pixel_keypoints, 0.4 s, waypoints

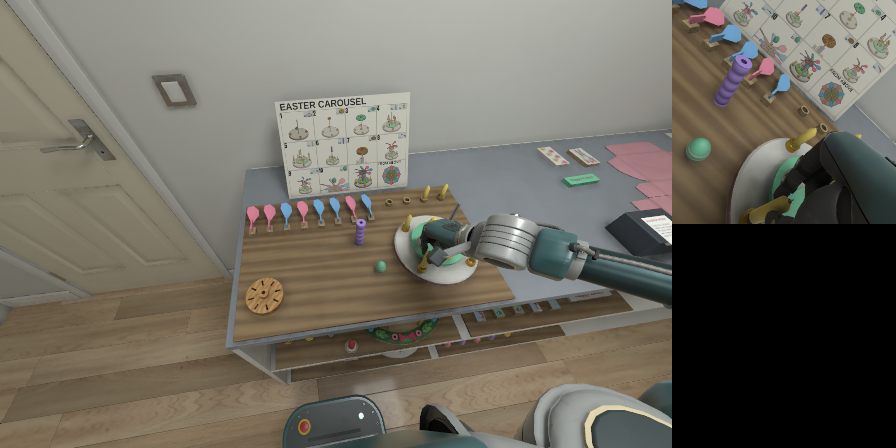R 223 75 600, 1 62 78, -28 -75 60, 2, tips 15 35 124, 16 59 125, 6 45 63, -11 42 56, -22 42 51. Base. Camera 620, 0 -62 -78

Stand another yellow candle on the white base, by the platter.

R608499502593549506589541499t501511496i501490497m500500500r500500500l501499501 B500500499
